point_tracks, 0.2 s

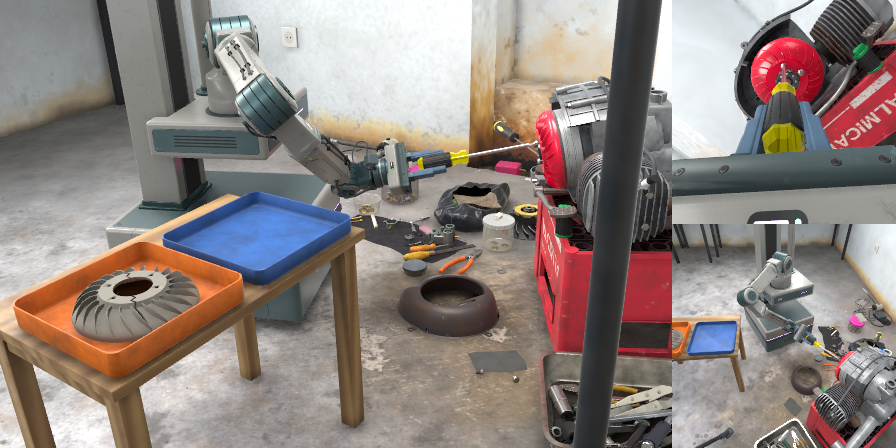R 236 -142 1622, 96 -16 -21, 7 92 -37, 31. Base. Camera 952, -6 -91 -42
0: (387.2, 170.0, 1.647)
1: (437.3, 150.7, 1.631)
2: (440.2, 170.6, 1.612)
base: (0.000, 0.000, 0.000)

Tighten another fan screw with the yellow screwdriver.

0: (387.5, 169.6, 1.647)
1: (437.4, 150.9, 1.619)
2: (440.7, 168.6, 1.624)
